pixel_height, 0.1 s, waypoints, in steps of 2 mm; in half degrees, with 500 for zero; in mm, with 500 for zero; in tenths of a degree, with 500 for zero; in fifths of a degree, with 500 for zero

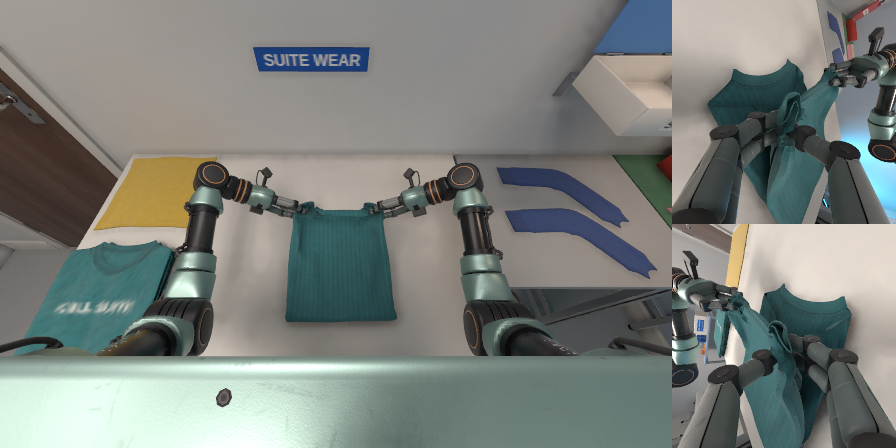R 108 588 406, -82 57 4, 55 76 36, 1, tips 0 -8 143, 12 9 145, -12 12 146. L -98 587 407, 82 57 3, 54 -76 -37, 0, tips 0 8 143, 12 -8 145, -12 -10 146. Base. Head 0 58. Camera 1480, 0 85 53, 100 0 0

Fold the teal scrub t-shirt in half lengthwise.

R372213433485507501499t500510495i500491496m500489495 L301212433485492499499t500490495i500509497m500510495 B500501500 E497499
